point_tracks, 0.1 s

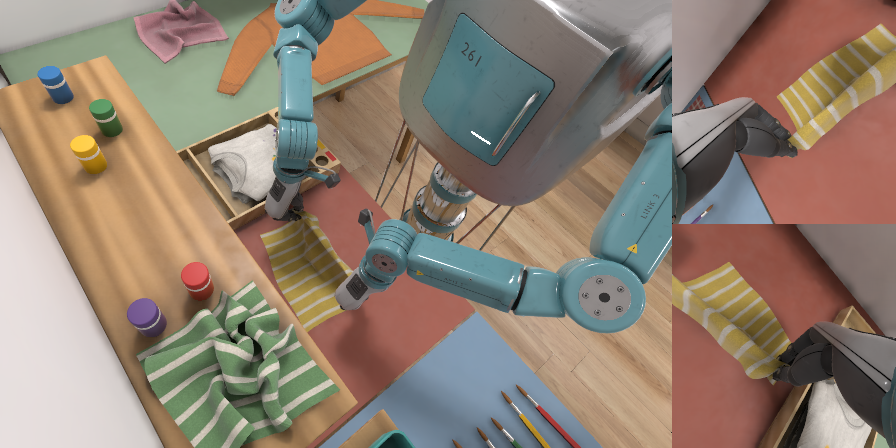R -86 -25 915, 27 23 93, -75 66 6, 0, tips 13 42 125, 22 49 125, 4 50 125. L 55 139 835, 28 22 93, 74 -67 -7, 0, tips 16 -40 126, 21 -53 126, 7 -50 126. Base. Camera 866, 11 -51 -85
0: (273.8, 196.2, 0.803)
1: (299.5, 208.8, 0.914)
2: (292.8, 214.7, 0.915)
3: (0.013, 0.042, 0.125)
4: (0.022, 0.049, 0.125)
5: (0.004, 0.050, 0.125)
10: (347.1, 287.0, 0.723)
11: (365.8, 288.2, 0.835)
12: (358.4, 294.6, 0.836)
13: (0.016, -0.040, 0.126)
14: (0.021, -0.053, 0.126)
15: (0.007, -0.050, 0.126)
base: (0.000, 0.000, 0.000)

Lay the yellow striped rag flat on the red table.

0: (277.6, 196.4, 0.814)
1: (303.7, 207.8, 0.925)
2: (297.2, 213.8, 0.926)
3: (0.019, 0.073, 0.110)
4: (0.018, 0.030, 0.116)
5: (0.005, 0.041, 0.120)
10: (350.1, 286.0, 0.734)
11: (369.5, 286.2, 0.845)
12: (362.2, 292.7, 0.847)
13: (0.019, -0.077, 0.110)
14: (0.019, -0.031, 0.116)
15: (0.005, -0.038, 0.120)
